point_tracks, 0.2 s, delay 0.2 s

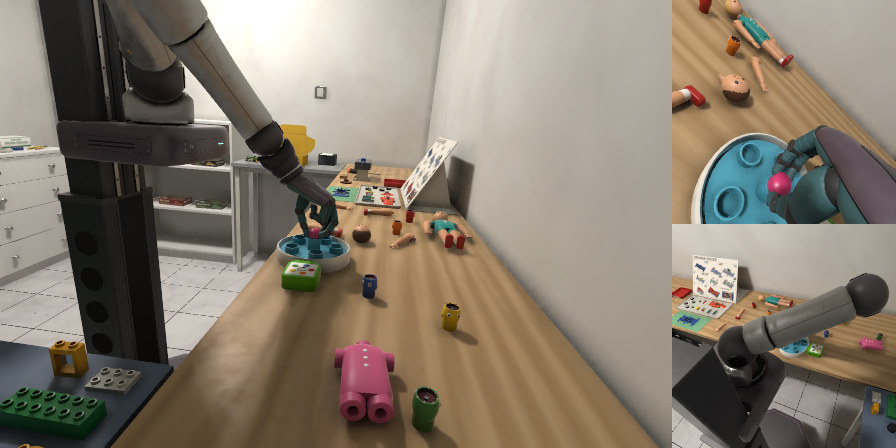R -46 19 789, -6 96 29, 100 4 5, 16, tips 16 27 124, 24 59 124, 6 59 123, -10 43 56, -22 41 51. Base. Camera 1116, 6 -95 -29
0: (316.9, 179.1, 0.754)
1: (306.8, 230.8, 0.788)
2: (322.7, 231.5, 0.789)
3: (0.016, 0.027, 0.124)
4: (0.024, 0.059, 0.124)
5: (0.006, 0.059, 0.123)
6: (-0.010, 0.043, 0.056)
7: (-0.022, 0.041, 0.051)
base: (0.000, 0.000, 0.000)

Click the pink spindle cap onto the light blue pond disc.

0: (317.2, 176.4, 0.751)
1: (310.1, 228.4, 0.785)
2: (319.6, 228.8, 0.786)
3: (0.018, 0.061, 0.110)
4: (0.021, 0.045, 0.119)
5: (0.005, 0.046, 0.117)
6: (-0.010, 0.043, 0.055)
7: (-0.021, 0.041, 0.052)
